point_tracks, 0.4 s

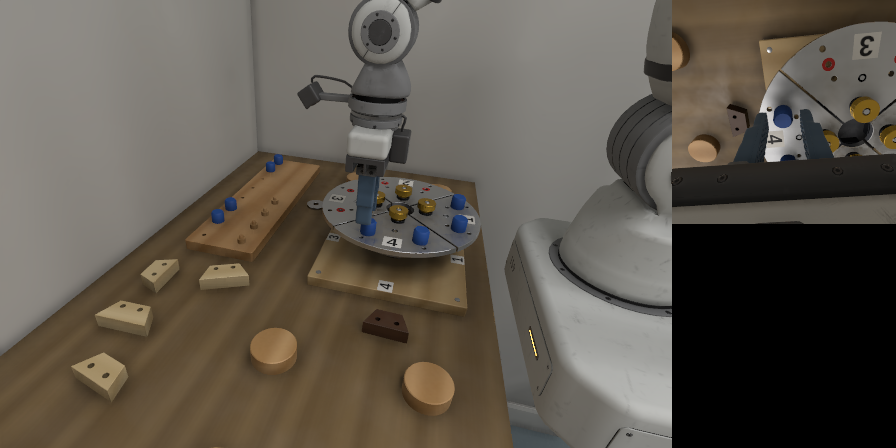R 43 -22 545, -5 86 51, 24 -48 84, 32. Base. Camera 388, 6 -86 -51
0: (374.4, 121.8, 0.484)
1: (362.2, 216.1, 0.523)
2: (368.8, 199.2, 0.567)
base: (0.000, 0.000, 0.000)

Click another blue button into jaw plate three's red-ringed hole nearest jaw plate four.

0: (321.2, 106.9, 0.512)
1: (313.6, 197.5, 0.551)
2: (323.5, 182.7, 0.595)
